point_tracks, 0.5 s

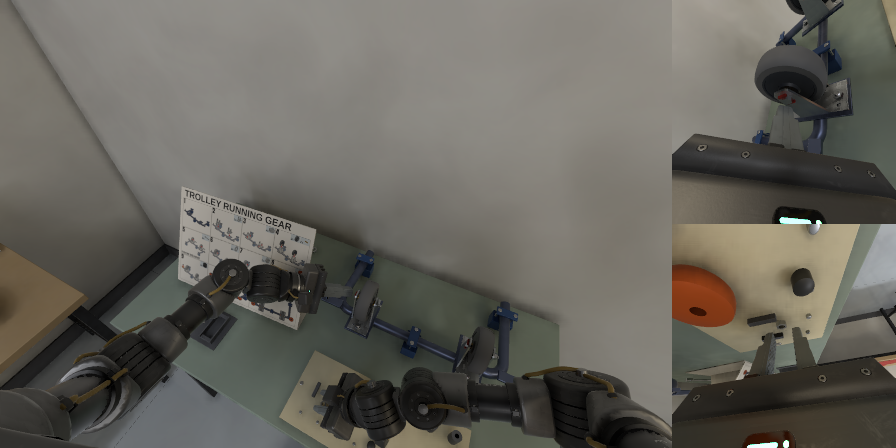R -30 406 702, -52 38 76, -43 66 -62, 24. L 28 170 774, 92 16 36, -26 94 24, 0. Base. Camera 816, 0 -69 -73
0: (351.3, 404.4, 0.610)
1: (326.2, 391.1, 0.715)
2: (317.4, 410.8, 0.688)
10: (300.2, 286.5, 0.731)
11: (344.9, 294.0, 0.776)
12: (347.0, 287.0, 0.771)
base: (0.000, 0.000, 0.000)

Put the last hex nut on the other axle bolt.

0: (351.5, 406.0, 0.620)
1: (326.6, 392.6, 0.725)
2: (317.9, 412.1, 0.698)
10: (303.4, 287.9, 0.729)
11: (348.0, 295.3, 0.774)
12: (350.2, 288.3, 0.770)
